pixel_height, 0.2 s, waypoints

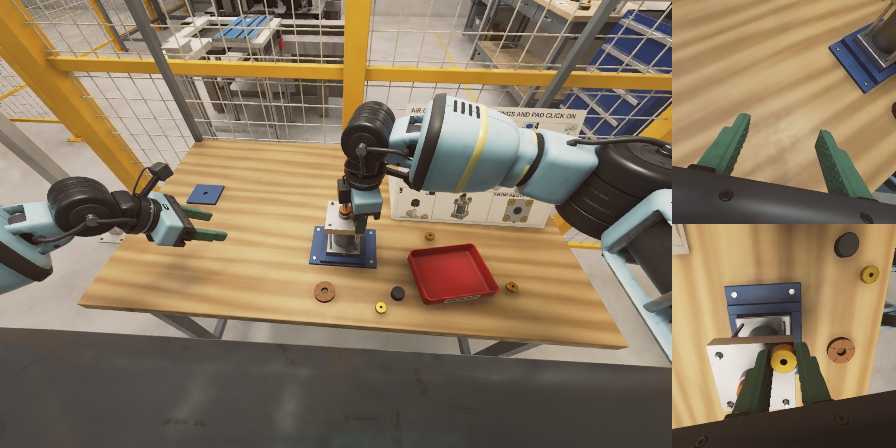R 48 414 332, 0 100 0, 10 0 -99, 23. L -271 434 338, 48 77 42, 66 0 -75, 64. Base. Camera 558, 0 78 62, 100 0 0

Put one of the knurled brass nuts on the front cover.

R358221146500464500515 L212225125 B500500500
